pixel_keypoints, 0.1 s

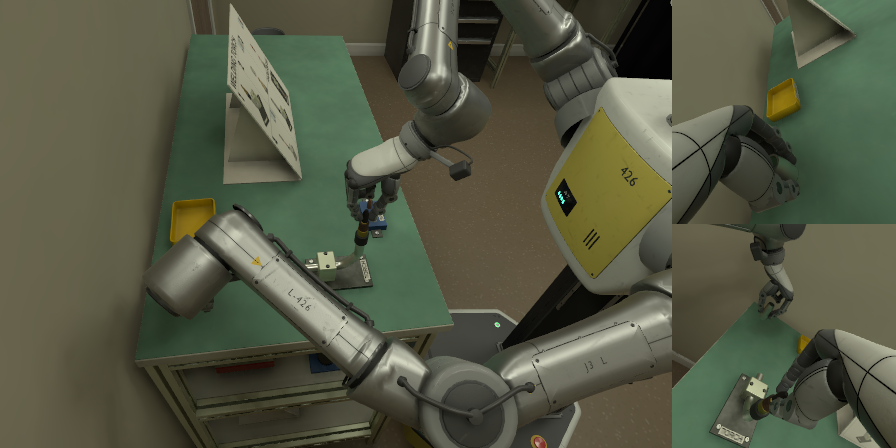R 52 -18 714, -8 66 74, -99 0 -11, 1, tips 16 38 135, 17 62 135, 7 48 68, -11 47 60. L -226 123 694, -8 67 74, 46 68 -57, 17, tips 15 -32 134, 26 -65 135, 7 -65 135, -11 -47 60. Base. Camera 688, 8 -67 -74

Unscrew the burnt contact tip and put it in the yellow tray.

R537403502532483501523484501t500502500i500501500m500500500r500500500 L354541499369613506366598493t496483495i498509496m500506498r500501500 B500500500
